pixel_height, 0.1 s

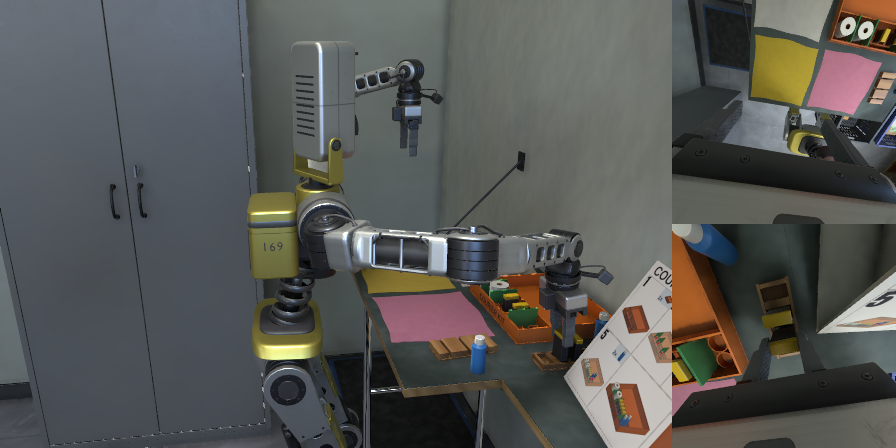R 475 605 1061, 11 99 2, 14 0 -99, 36. L 198 286 1556, 0 100 0, 9 0 -100, 110. Base. Camera 674, 0 31 95, 100 1 0

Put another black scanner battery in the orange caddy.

R562323097500500500494 L407147388 B500500500
